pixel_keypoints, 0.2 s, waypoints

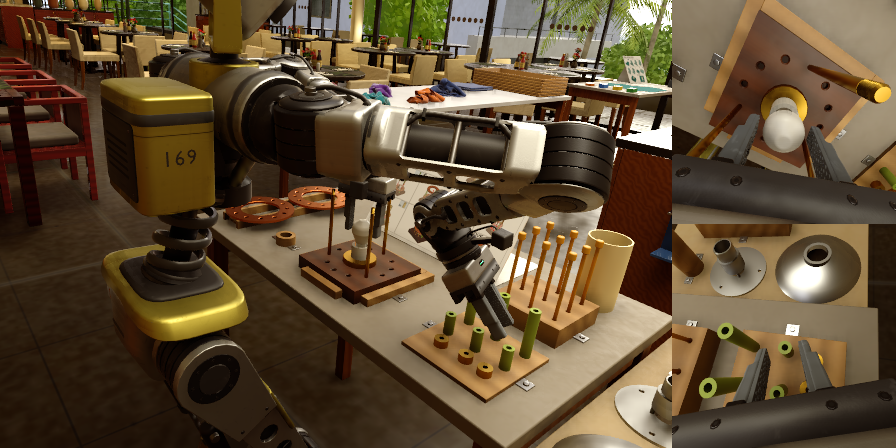R 267 163 837, 50 87 1, -52 30 -80, 35. L 57 8 1106, -7 92 39, 83 27 -48, 57. Base. Camera 1297, 7 -92 -38

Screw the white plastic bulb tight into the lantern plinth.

R626553500 L531424500543506515507502485 B500500500
